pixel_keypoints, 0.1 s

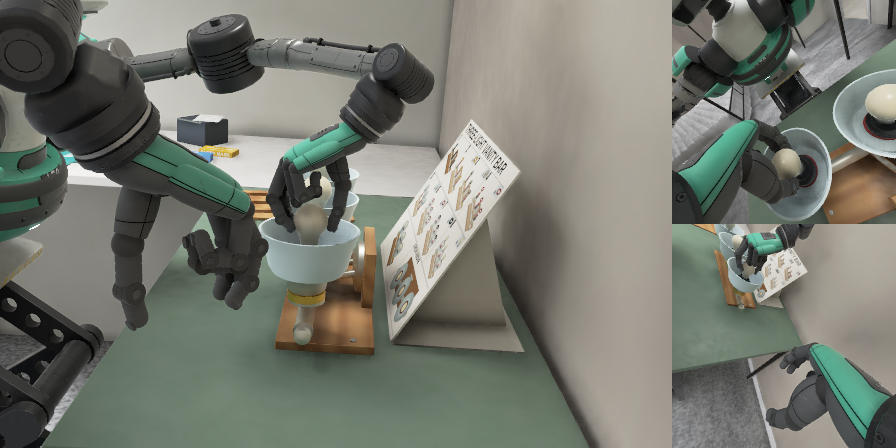R -114 56 548, -5 96 29, 75 -15 64, 62, tips 14 8 124, 23 85 125, 6 85 126, -10 40 66, -22 39 60. L -35 -5 946, -6 95 30, 100 6 2, 37, tips 14 -18 124, 24 -70 126, 6 -69 126, -10 -43 56, -22 -42 51. Base. Camera 457, 6 -95 -30

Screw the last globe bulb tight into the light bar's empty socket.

R348374501296627498396591503t500500500i500500500m500500500r500500499l501500500 L478355501496493507448492494t501504500i500495500m500496500r499500500l501501501 B500500500
